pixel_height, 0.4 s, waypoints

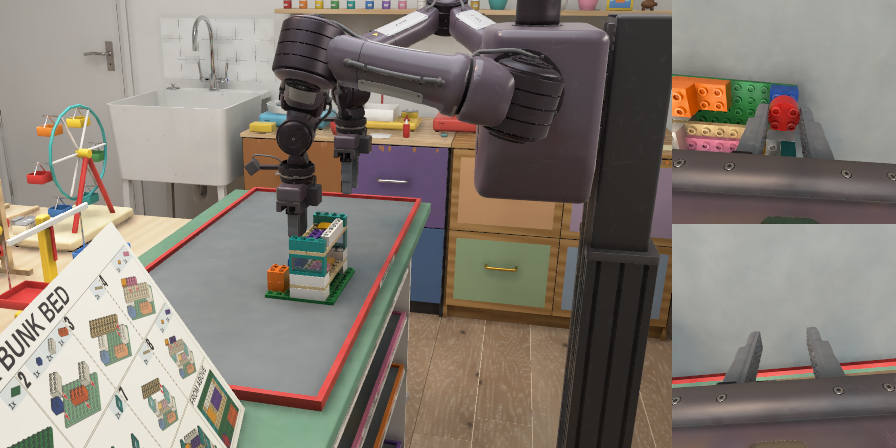R 31 413 1512, 0 100 0, 26 0 96, 44. L -74 462 1286, 0 100 0, 26 0 97, 30. Base. Camera 530, 0 32 95, 100 0 0

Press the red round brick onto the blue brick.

R349184117500500500500 L297240067500500500490 B500500500
